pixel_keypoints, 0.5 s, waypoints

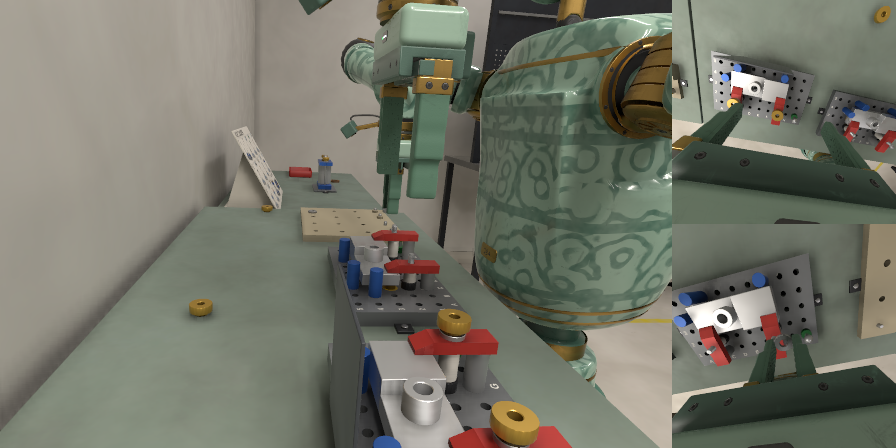R 101 -35 776, -5 96 27, -10 -27 96, 24. L 58 -47 367, -5 96 26, -9 -26 96, 110. Base. Camera 269, 6 -97 -25

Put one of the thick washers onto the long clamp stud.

R565386484561488497557484470 L578196501 B500500500
